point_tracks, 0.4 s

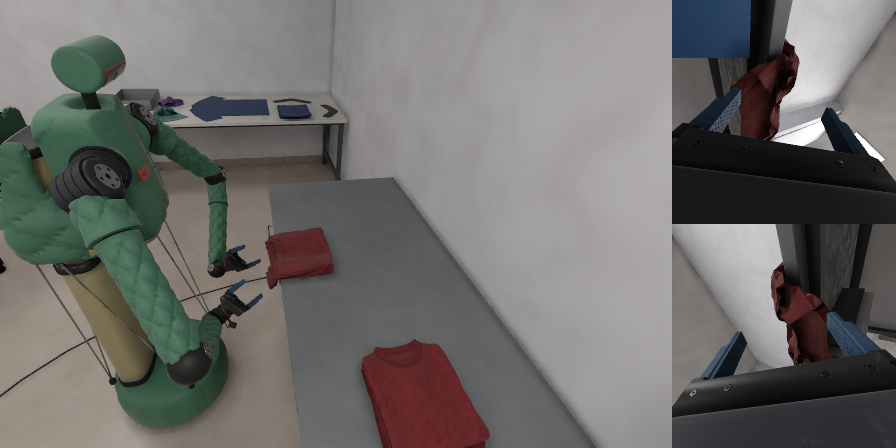R -357 277 1427, 78 -63 3, 48 63 60, 106. L -406 145 1606, 87 -37 -32, -49 -63 -60, 106. Base. Camera 1814, 5 -81 -58
0: (228.0, 306.8, 1.424)
1: (240.7, 280.9, 1.389)
2: (259.7, 296.2, 1.465)
10: (229.8, 262.0, 1.644)
11: (240.8, 245.6, 1.568)
12: (257.7, 261.0, 1.644)
base: (0.000, 0.000, 0.000)

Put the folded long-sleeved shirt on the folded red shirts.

0: (236.4, 310.2, 1.456)
1: (243.8, 284.3, 1.410)
2: (266.1, 296.7, 1.483)
10: (237.7, 266.8, 1.659)
11: (244.9, 249.7, 1.576)
12: (264.4, 262.8, 1.648)
